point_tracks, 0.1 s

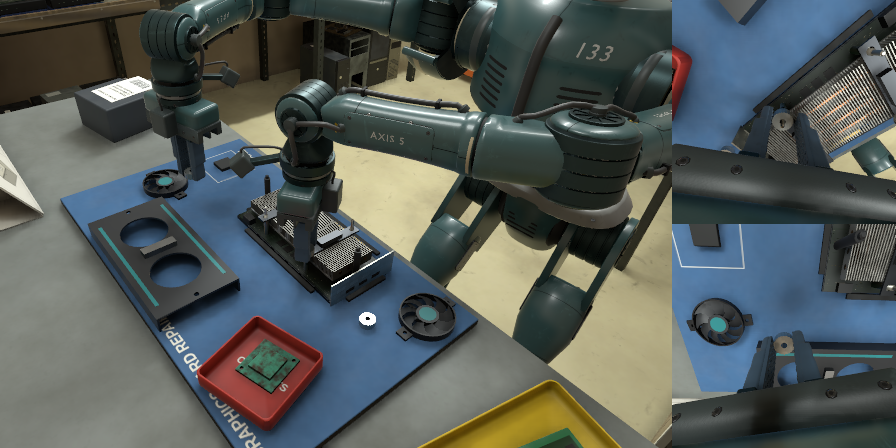R -230 -88 800, -4 78 63, 82 39 -42, 21. L -43 30 721, -5 78 62, 23 -60 77, 27. Base. Camera 544, 5 -78 -63
0: (178.9, 97.2, 0.725)
1: (181.5, 163.3, 0.809)
2: (199.4, 172.1, 0.792)
10: (306.1, 173.7, 0.646)
11: (309.6, 234.1, 0.739)
12: (300.4, 254.6, 0.703)
base: (0.000, 0.000, 0.000)

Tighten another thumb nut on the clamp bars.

0: (188.5, 97.5, 0.717)
1: (194.2, 166.8, 0.796)
2: (204.0, 170.6, 0.788)
10: (306.3, 166.4, 0.639)
11: (309.7, 228.3, 0.732)
12: (300.5, 248.8, 0.696)
